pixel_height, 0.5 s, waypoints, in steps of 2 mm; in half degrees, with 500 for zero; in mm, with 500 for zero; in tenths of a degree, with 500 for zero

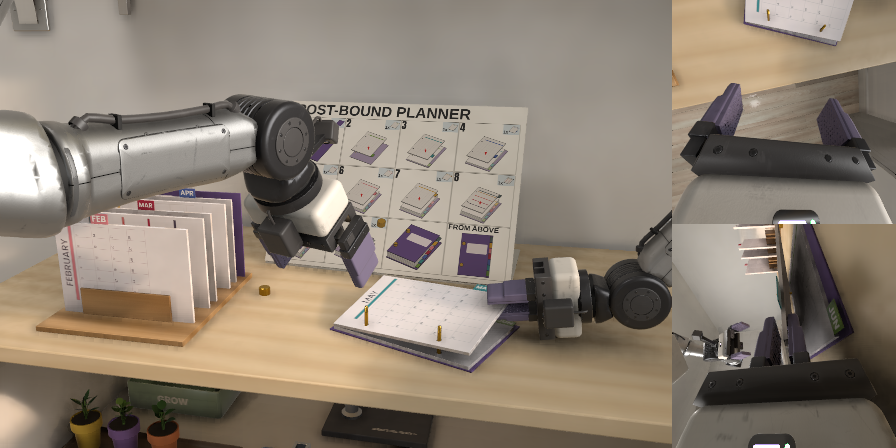R 210 375 862, -97 14 21, 17 98 12, 13. L -17 258 716, 30 85 44, 82 0 -57, 94. Base. Camera 1184, 0 29 96, 100 1 0

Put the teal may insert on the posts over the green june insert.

R495305401477504481517 L322257463 B500500500
